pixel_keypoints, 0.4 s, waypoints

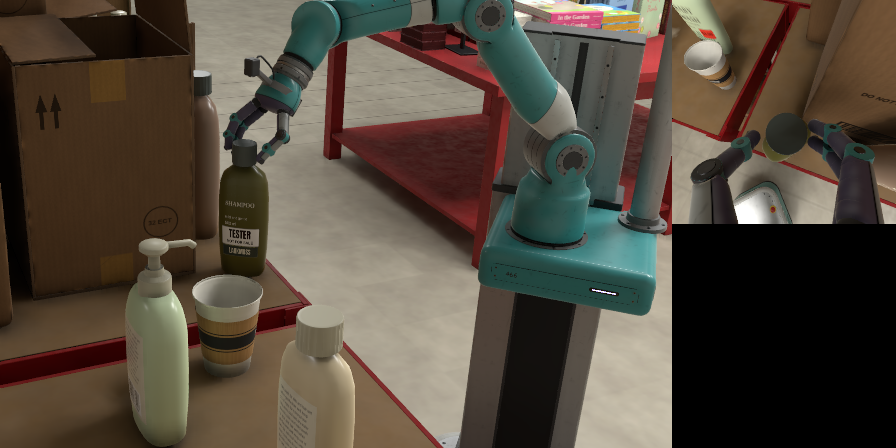R -133 -112 1387, -48 87 -15, -74 -31 59, 48, tips 0 -31 122, 10 31 123, -10 31 123. Camera 674, 5 -91 -41

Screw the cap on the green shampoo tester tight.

R430281510430391509392382491t500500500i500500500m500500500
